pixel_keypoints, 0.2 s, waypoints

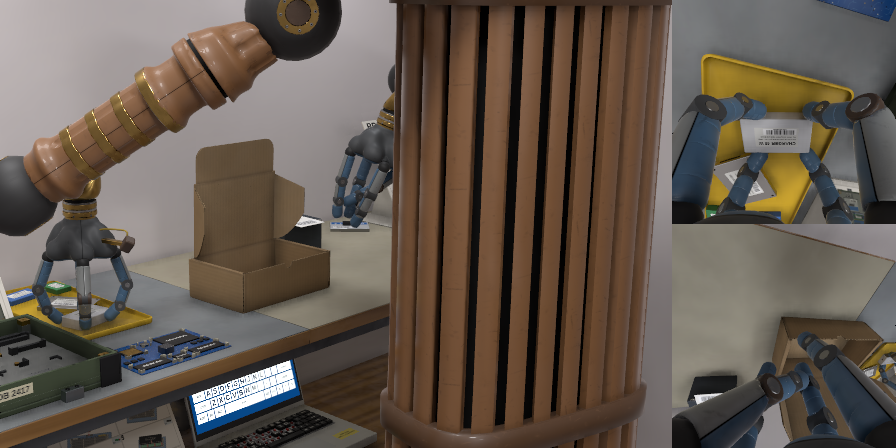R 43 -28 2088, -36 91 20, -91 -29 -30, 0, tips 0 27 160, 32 6 190, -1 36 190, -32 3 190. L -456 162 1863, -1 97 23, 26 22 -94, 70, tips 0 44 178, 43 2 178, -1 -45 178, -45 -2 178. Base. Camera 1412, 1 -97 -23

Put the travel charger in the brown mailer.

R541397500t500501499i500500500m500498499r500500500 L247533499250637503249619496t500491497i487497496m502512496r514504496 B500500500
